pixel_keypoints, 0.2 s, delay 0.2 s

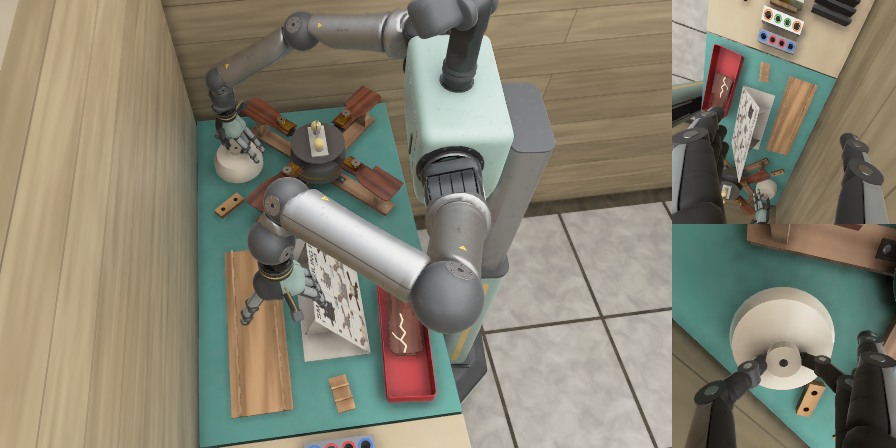R -324 -246 1934, 3 56 83, 92 30 -24, 32, tips 0 -26 144, 23 87 142, 0 23 146, -23 86 141. L -102 157 1154, 1 56 83, -93 31 -20, 126, tips 0 76 145, 23 -74 147, 0 -74 147, -23 -74 147. Base. Camera 1565, 0 -56 -83

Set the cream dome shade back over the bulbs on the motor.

R390324471392362471403368473t500521492i500496501m500469487r500492504 L441575500 B500500500
